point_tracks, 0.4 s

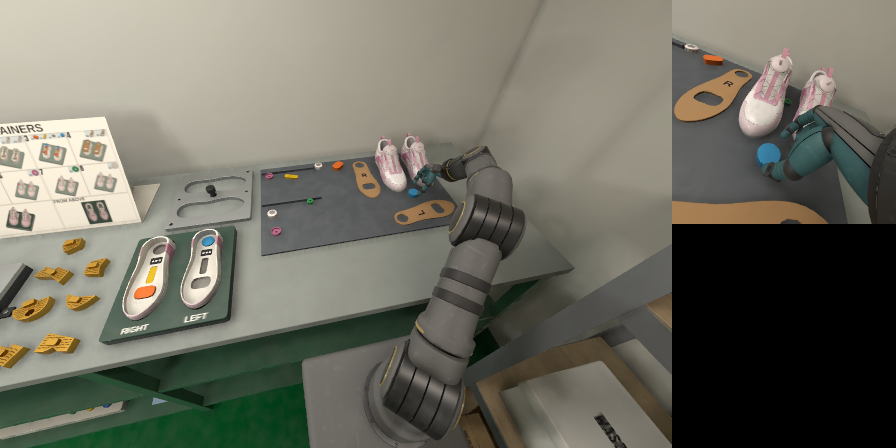R 270 -124 821, -41 61 68, -1 -74 67, 28, tips 12 11 105, 13 67 105, 5 36 62. Base. Head -12 48. Camera 1391, 0 -67 -74
0: (442.3, 156.8, 0.740)
1: (418.5, 190.3, 0.805)
2: (415.2, 181.0, 0.837)
3: (0.012, 0.011, 0.105)
4: (0.013, 0.067, 0.105)
5: (0.005, 0.036, 0.062)
base: (0.000, 0.000, 0.000)
head: (-0.209, 0.839)

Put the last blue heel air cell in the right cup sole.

0: (438.3, 162.3, 0.752)
1: (415.1, 194.8, 0.818)
2: (412.1, 185.4, 0.850)
3: (0.013, 0.011, 0.105)
4: (0.013, 0.068, 0.105)
5: (0.005, 0.037, 0.061)
